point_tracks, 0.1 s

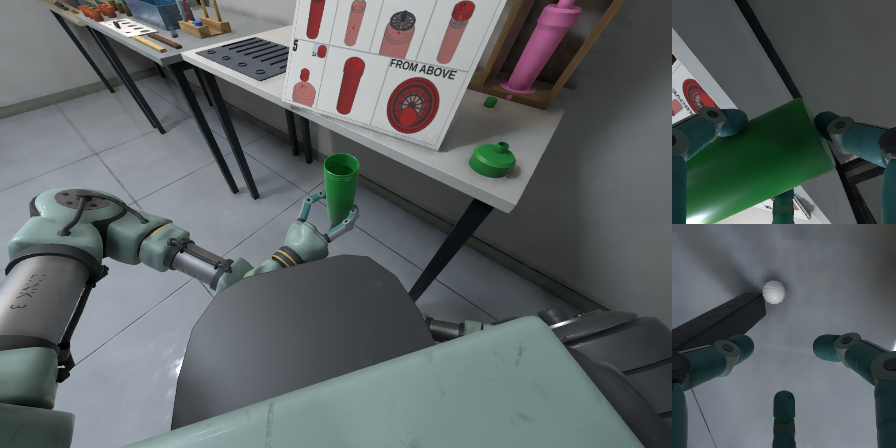R 240 371 856, 17 37 91, -94 34 4, 51, tips 0 -34 147, 29 17 147, -29 17 147. L 8 -32 502, 60 -64 49, 0 61 79, 58, tips 0 33 146, 33 -20 146, -34 -20 146. Base. Head -15 52. Camera 1078, 0 -61 -79
0: (400.9, 321.2, 0.746)
1: (406.8, 317.2, 0.854)
2: (389.0, 323.2, 0.857)
3: (0.000, -0.034, 0.147)
4: (0.029, 0.017, 0.147)
5: (-0.029, 0.017, 0.147)
10: (302.9, 245.2, 0.444)
11: (338.6, 219.5, 0.533)
12: (338.9, 196.4, 0.472)
13: (0.000, 0.033, 0.146)
14: (0.033, -0.020, 0.146)
15: (-0.034, -0.020, 0.146)
base: (0.000, 0.000, 0.000)
head: (-0.262, 0.909)

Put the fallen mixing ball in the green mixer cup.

0: (399.4, 323.1, 0.764)
1: (405.4, 318.8, 0.872)
2: (387.9, 324.7, 0.875)
5: (-0.030, 0.017, 0.147)
10: (304.3, 250.8, 0.461)
11: (338.7, 223.1, 0.544)
12: (338.9, 205.6, 0.494)
13: (0.000, 0.020, 0.142)
14: (-0.004, -0.009, 0.130)
15: (0.004, -0.009, 0.130)
